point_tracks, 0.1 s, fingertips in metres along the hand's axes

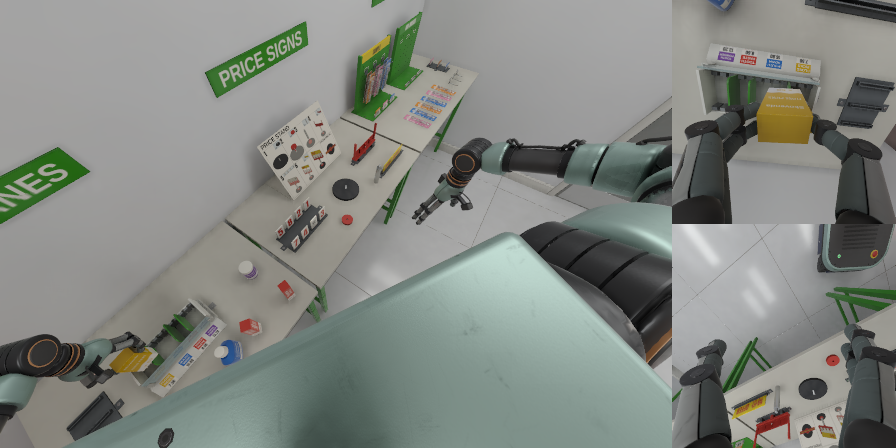R 334 -44 749, 0 52 86, -91 36 -22, 126, tips 0 -75 146, 12 74 147, -12 74 147. L -567 363 603, 0 51 86, -50 74 -44, 47, tips 0 32 145, 12 -32 147, -12 -32 146. Base. Camera 911, 0 -51 -86
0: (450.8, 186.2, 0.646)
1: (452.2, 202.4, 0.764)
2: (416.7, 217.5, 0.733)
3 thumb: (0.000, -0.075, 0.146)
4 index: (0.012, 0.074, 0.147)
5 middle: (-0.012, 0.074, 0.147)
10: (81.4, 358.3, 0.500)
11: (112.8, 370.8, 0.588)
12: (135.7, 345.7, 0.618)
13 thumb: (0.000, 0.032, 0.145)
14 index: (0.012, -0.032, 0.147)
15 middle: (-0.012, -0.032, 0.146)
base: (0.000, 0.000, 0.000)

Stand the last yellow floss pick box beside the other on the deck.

0: (450.7, 186.2, 0.645)
1: (452.2, 202.4, 0.764)
2: (416.7, 217.5, 0.733)
10: (70.8, 371.4, 0.500)
11: (106.1, 378.5, 0.592)
12: (125.2, 359.5, 0.614)
13 thumb: (0.000, 0.023, 0.143)
14 index: (0.012, -0.024, 0.145)
15 middle: (-0.012, -0.024, 0.145)
